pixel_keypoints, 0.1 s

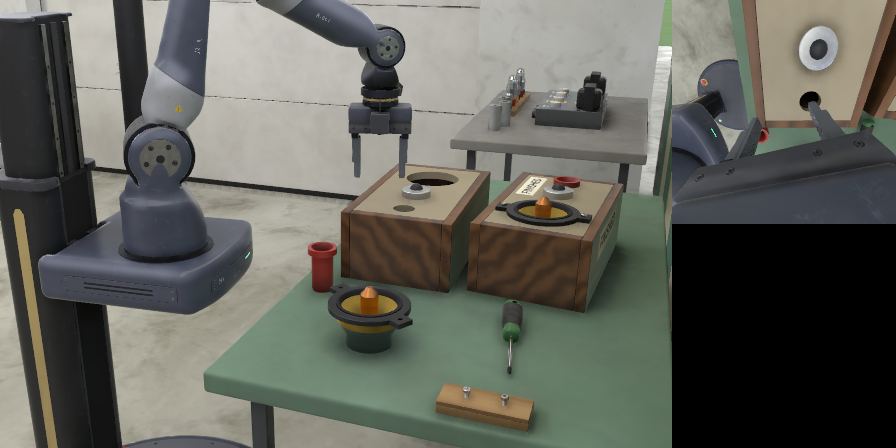R 80 -98 1404, 1 94 33, 100 2 -7, 70. Base. Camera 575, 0 -94 -33

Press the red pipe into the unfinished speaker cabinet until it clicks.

R522335481497432481547434481 B500500500
